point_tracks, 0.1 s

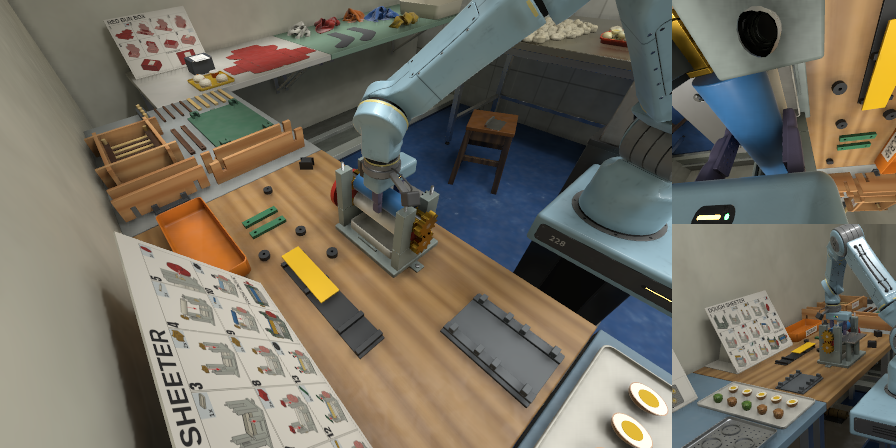R 89 -38 619, 6 70 71, -78 48 -40, 46. Base. Camera 539, -6 -71 -70
0: (381.0, 153.6, 0.534)
1: (389.9, 197.3, 0.632)
2: (366.5, 211.9, 0.605)
base: (0.000, 0.000, 0.000)

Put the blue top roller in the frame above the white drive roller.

0: (381.1, 153.7, 0.533)
1: (391.2, 196.5, 0.633)
2: (365.3, 212.7, 0.604)
